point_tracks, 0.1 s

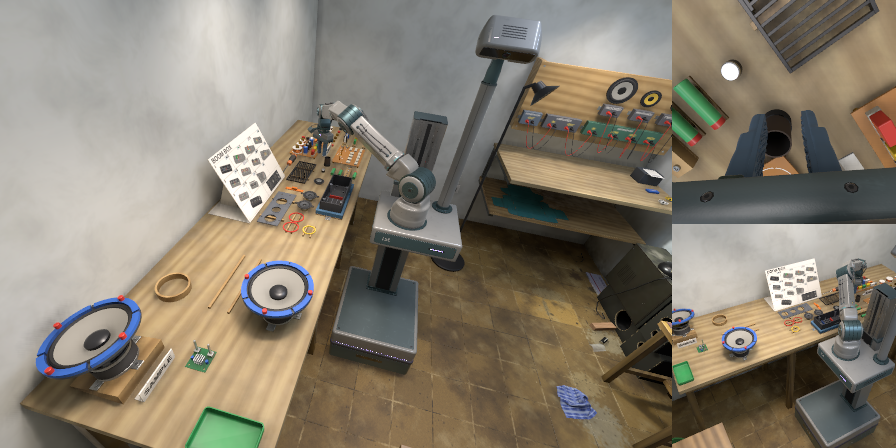R -78 -395 1726, -10 78 62, -72 -49 49, 28. Base. Camera 848, 10 -78 -62
0: (322.5, 130.3, 1.652)
1: (323.9, 152.9, 1.714)
2: (317.8, 149.6, 1.738)
base: (0.000, 0.000, 0.000)

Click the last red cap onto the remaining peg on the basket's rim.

0: (322.5, 130.2, 1.651)
1: (323.8, 152.9, 1.713)
2: (317.8, 149.6, 1.737)
base: (-0.062, 0.000, 0.001)
